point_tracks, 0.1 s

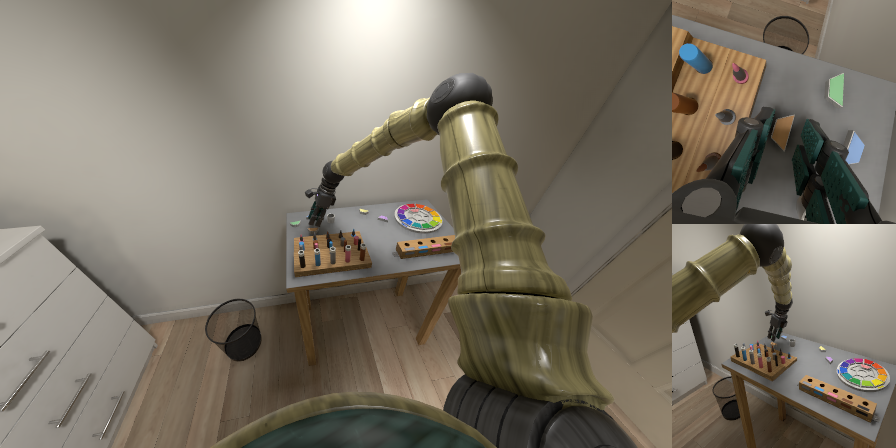R -92 -22 980, -37 77 53, -15 -61 78, 32. Camera 666, 0 -78 -62
0: (323.2, 195.2, 0.917)
1: (314.5, 221.6, 0.960)
2: (313.5, 214.6, 1.000)

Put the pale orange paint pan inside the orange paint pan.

0: (319.2, 197.4, 0.917)
1: (310.5, 223.6, 0.960)
2: (309.7, 216.5, 1.001)
